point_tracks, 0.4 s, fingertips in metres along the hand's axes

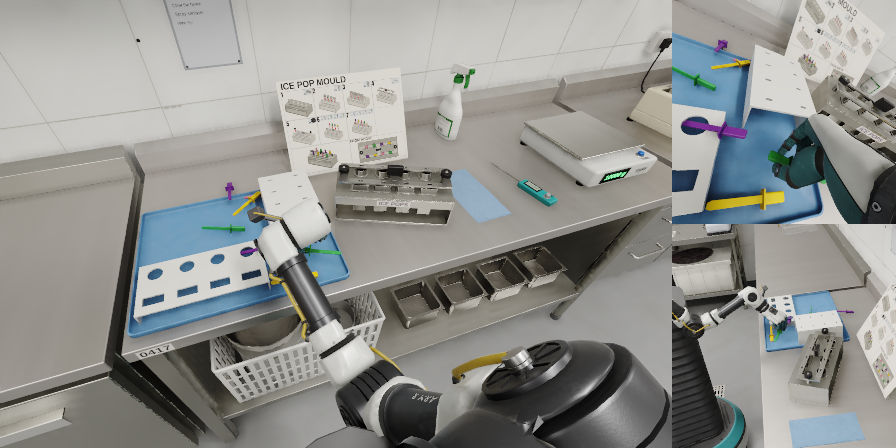R -81 58 797, -15 70 70, 13 -69 71, 5, tips 15 32 125, 16 59 126, 7 44 65, -10 42 58, -22 41 52. Base. Head -34 45. Camera 1562, 0 -71 -70
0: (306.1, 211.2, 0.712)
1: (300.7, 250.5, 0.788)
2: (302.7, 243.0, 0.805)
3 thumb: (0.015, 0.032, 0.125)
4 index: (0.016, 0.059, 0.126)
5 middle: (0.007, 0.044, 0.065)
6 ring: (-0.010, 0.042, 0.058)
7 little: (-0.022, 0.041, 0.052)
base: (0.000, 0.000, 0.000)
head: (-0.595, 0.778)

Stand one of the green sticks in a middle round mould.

0: (317.3, 181.0, 0.664)
1: (305.5, 229.2, 0.725)
2: (304.4, 223.6, 0.741)
3 thumb: (0.015, 0.038, 0.123)
4 index: (0.017, 0.053, 0.124)
5 middle: (0.007, 0.044, 0.067)
6 ring: (-0.010, 0.042, 0.059)
7 little: (-0.021, 0.041, 0.054)
